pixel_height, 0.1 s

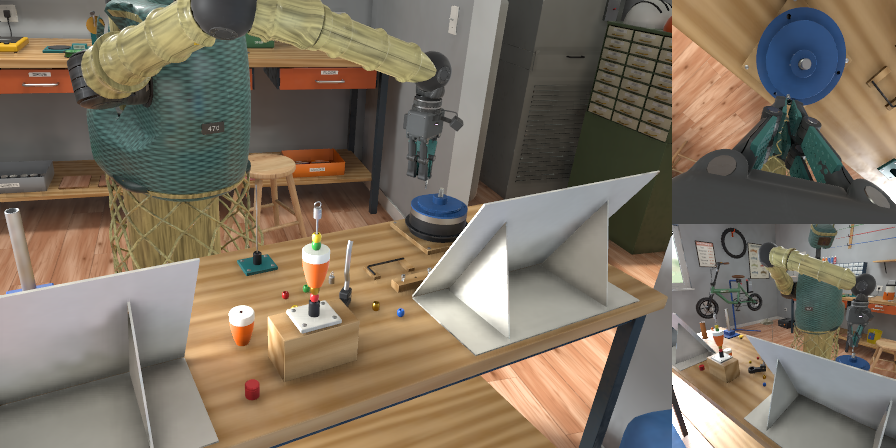R 220 468 1268, 0 100 -1, -62 -1 -79, 7. Camera 613, 2 44 90, 100 -5 0

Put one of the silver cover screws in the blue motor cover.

R418170137500497500494
